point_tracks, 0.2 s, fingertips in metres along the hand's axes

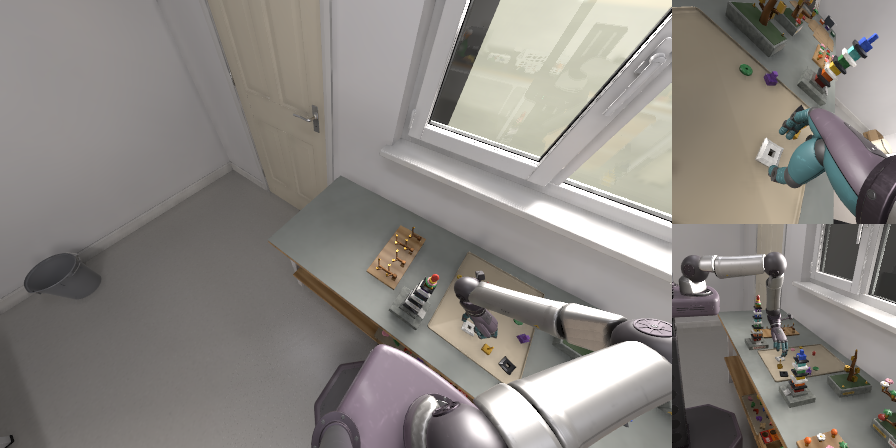R 507 371 822, 0 60 80, 80 47 -36, 52, tips 15 13 124, 24 80 125, 6 80 125, -10 40 66, -21 39 59. Base. Camera 933, 0 -60 -80
0: (491.4, 315.0, 0.726)
1: (463.4, 318.0, 0.834)
2: (483.5, 330.4, 0.809)
3 thumb: (0.015, 0.013, 0.124)
4 index: (0.024, 0.080, 0.125)
5 middle: (0.006, 0.080, 0.125)
6 ring: (-0.010, 0.040, 0.066)
7 little: (-0.021, 0.039, 0.059)
base: (0.000, 0.000, 0.000)

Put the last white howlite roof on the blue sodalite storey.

0: (487.9, 317.3, 0.743)
1: (460.9, 320.0, 0.852)
2: (480.5, 332.0, 0.826)
6 ring: (-0.010, 0.040, 0.065)
